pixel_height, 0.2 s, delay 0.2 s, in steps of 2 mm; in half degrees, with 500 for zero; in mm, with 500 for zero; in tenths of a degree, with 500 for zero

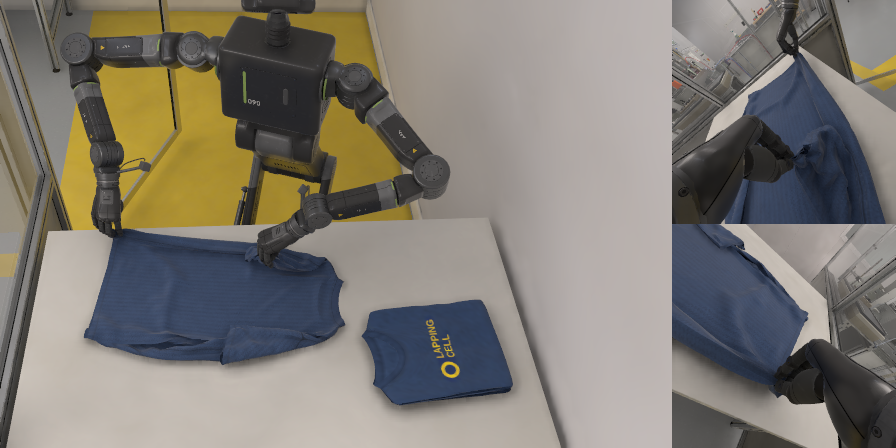R -495 1607 1309, 0 100 -3, 6 -3 -100, 0, tips 14 42 124, 23 53 126, 2 52 126, -13 47 121, -27 49 110. L -61 1568 1214, -7 100 -1, 98 7 17, 0, tips 14 -40 125, 21 -50 125, 6 -45 124, -13 -47 121, -28 -49 109. Base. Camera 2465, 6 76 65, 100 -8 0

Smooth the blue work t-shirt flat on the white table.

R116231433500498500500t505534482i496480491m502490495r500500500l500500500 L276247467501496497501t505465482i497521490m499507496r500500500l500499500 B500500500
